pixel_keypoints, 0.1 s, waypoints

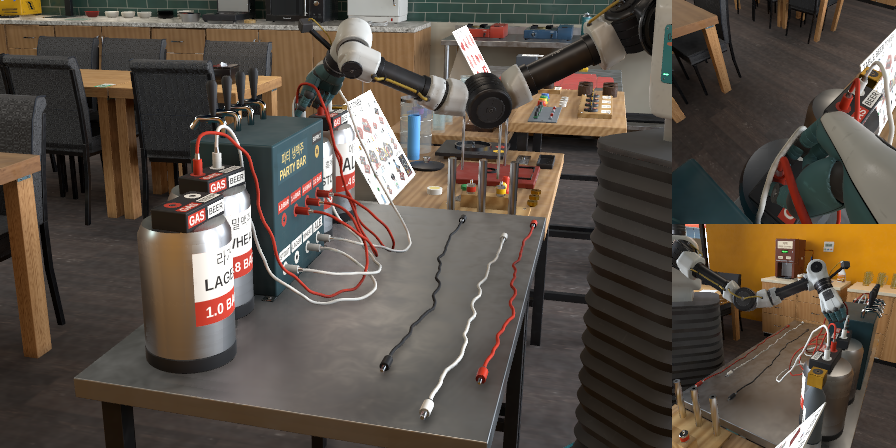R -85 -250 1905, -51 84 15, -9 -22 97, 3, tips 14 34 124, 15 60 126, 7 45 63, -10 43 56, -22 42 51. Base. Camera 630, 0 -95 -30

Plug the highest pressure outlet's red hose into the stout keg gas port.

R488262500461333502461331498t502509498i501490497m500500501r500499501l501499501 B500500500
